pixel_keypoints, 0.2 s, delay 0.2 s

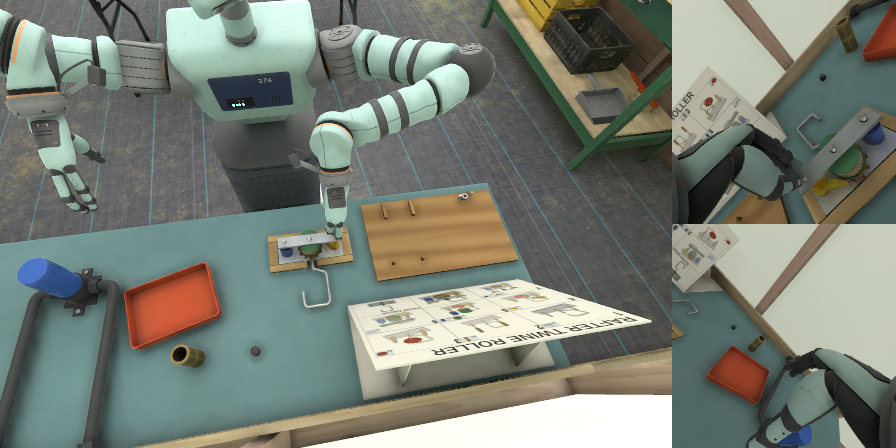R -404 -70 537, -2 46 89, 16 88 -46, 81, tips 13 -10 103, 18 89 104, 3 90 105. L -6 8 704, -2 47 88, -15 -88 46, 7, tips 13 -27 104, 20 -45 105, 6 -49 105. Base. Camera 1545, 2 -47 -88

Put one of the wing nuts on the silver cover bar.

R202359500265401500254474500 L498461500496499498498510503t501485495i498507497m499509496 B500500500
